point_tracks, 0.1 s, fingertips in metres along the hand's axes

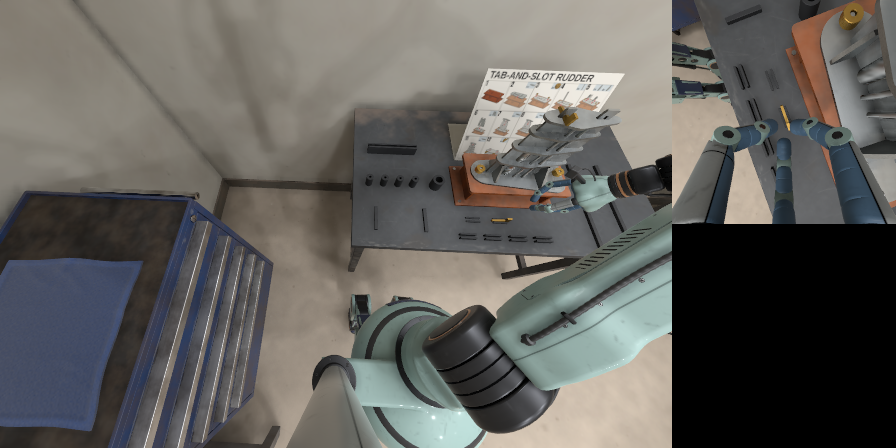R 597 -58 662, -40 20 89, 75 -49 44, 17, tips 0 -17 147, 14 9 147, -14 8 147. Base. Camera 1501, 0 -37 -93
0: (595.2, 190.1, 0.555)
1: (534.6, 206.3, 0.654)
2: (539.0, 200.7, 0.671)
3 thumb: (0.000, -0.017, 0.147)
4 index: (0.014, 0.009, 0.147)
5 middle: (-0.014, 0.008, 0.147)
base: (0.000, 0.000, 0.000)

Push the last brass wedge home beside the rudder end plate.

0: (578.9, 195.6, 0.608)
1: (525.6, 212.9, 0.701)
2: (527.3, 206.0, 0.720)
